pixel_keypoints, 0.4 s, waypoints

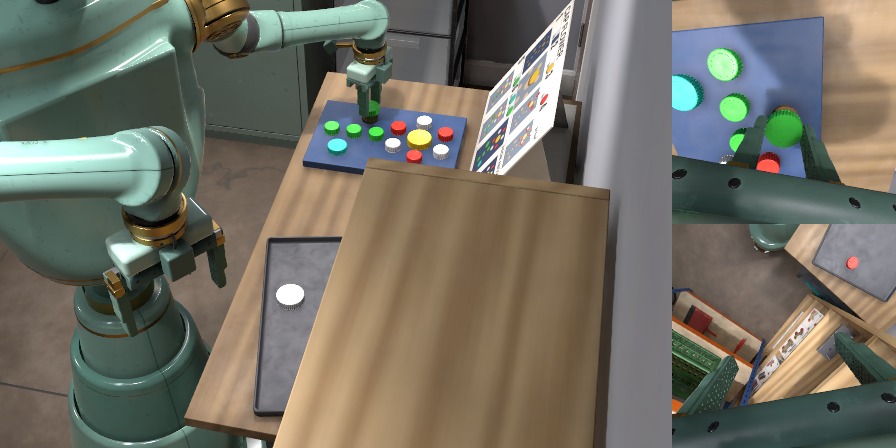R -190 89 1163, 3 71 70, 80 -44 42, 110. L 72 -254 2104, 2 72 69, 53 -60 60, 38. Base. Camera 1348, -3 -72 -70

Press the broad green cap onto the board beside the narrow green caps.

R323503500 L532263508538323506527341509 B500500500
